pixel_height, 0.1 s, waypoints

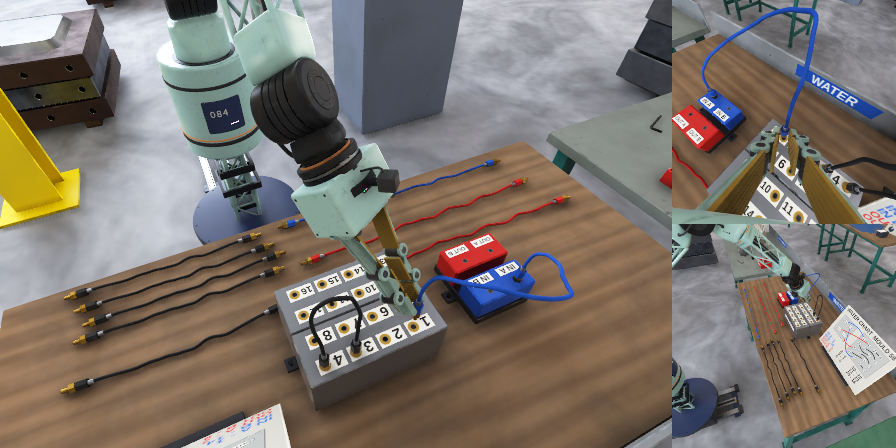R 96 540 340, 46 82 -34, -58 -1 -81, 16. Base. Camera 721, -2 73 68, 100 3 0

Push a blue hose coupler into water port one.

R405300173499500499484 B500500500
